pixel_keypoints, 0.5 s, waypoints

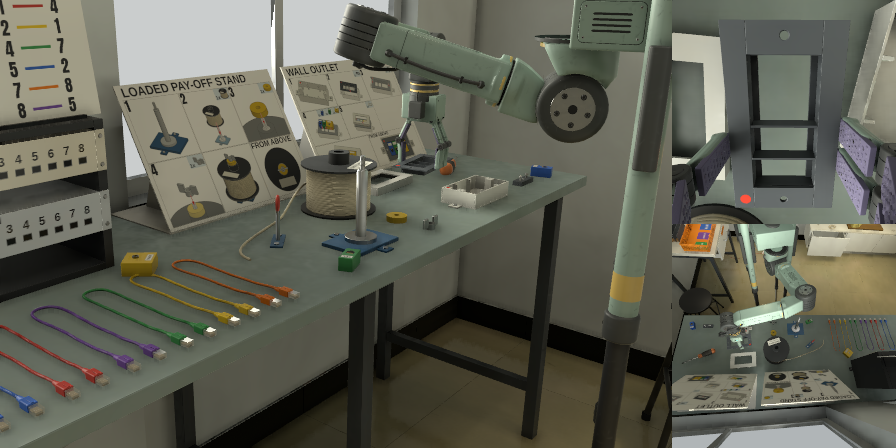R 192 -146 1705, -1 95 31, 86 17 -48, 83. Base. Camera 464, 1 -95 -31

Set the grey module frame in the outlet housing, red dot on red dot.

R601268478580346478617354479 B500500500
